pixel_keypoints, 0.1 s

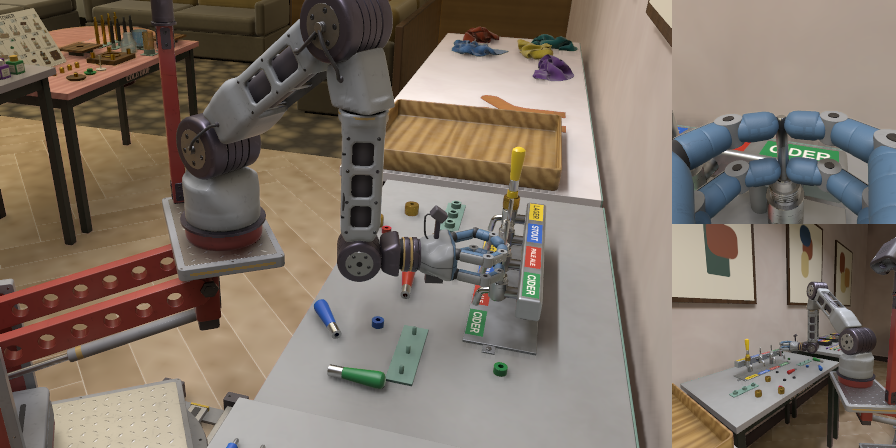R 290 56 1140, 100 2 1, 0 44 -90, 3, tips 18 -11 129, 18 9 130, -18 9 130, -18 -11 130. Base. Camera 700, 2 -89 -45

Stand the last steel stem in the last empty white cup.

R598545500666541502669553498t500499500i500501500m500501500r500499500
